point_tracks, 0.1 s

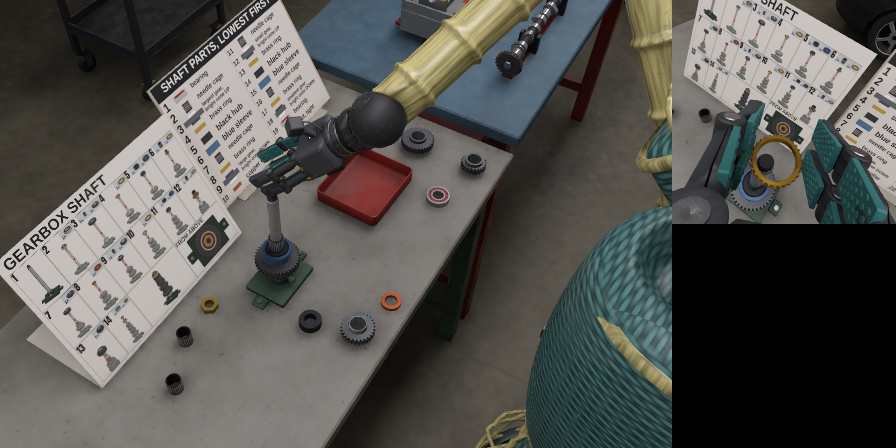R -111 -88 1264, -75 30 58, 17 -76 62, 46. Base. Camera 1223, 0 -64 -77
0: (322.2, 144.9, 1.194)
1: (264.8, 185.0, 1.243)
2: (273.8, 156.8, 1.285)
base: (0.000, 0.000, 0.000)

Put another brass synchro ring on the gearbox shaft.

0: (320.7, 149.1, 1.194)
1: (264.2, 186.6, 1.247)
2: (270.9, 164.2, 1.279)
